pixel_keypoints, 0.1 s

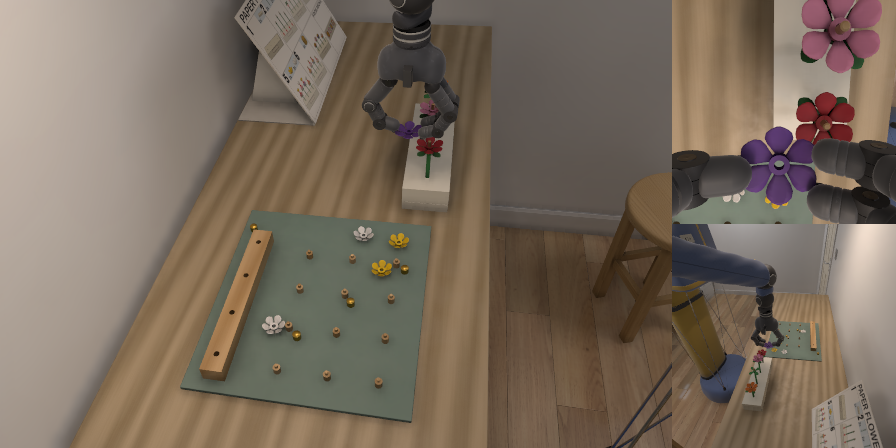R 135 -169 1056, 8 69 72, 97 11 -22, 35, tips 0 -31 159, 15 26 160, -15 26 160. Base. Camera 817, -6 -70 -71

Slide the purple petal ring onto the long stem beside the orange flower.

R587241519575328517596330520t500503499i500497499m500498499 B500500500
